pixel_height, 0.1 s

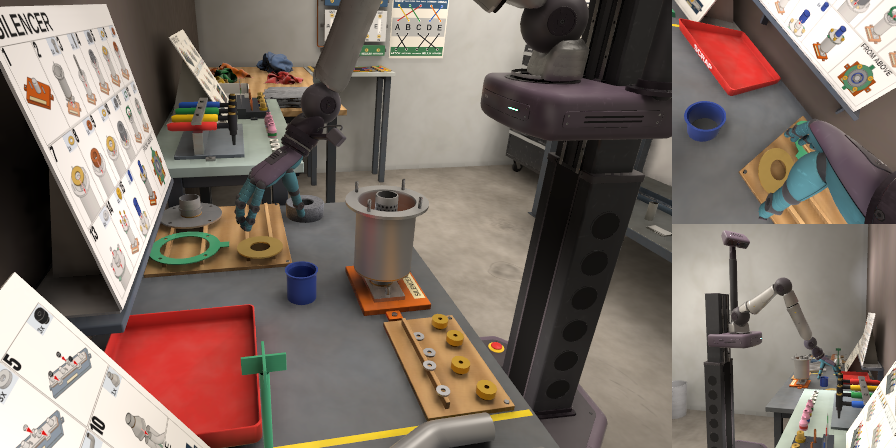R -112 381 835, 0 100 0, -84 1 -54, 96, tips 15 -12 123, 21 105 124, 4 106 125, -13 107 122, -27 101 104. Base. Camera 469, 1 42 91, 100 -2 0

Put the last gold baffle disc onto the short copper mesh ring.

R262231050499493500500t500500500i500500500m500500500r500501500l499503498 B500500500
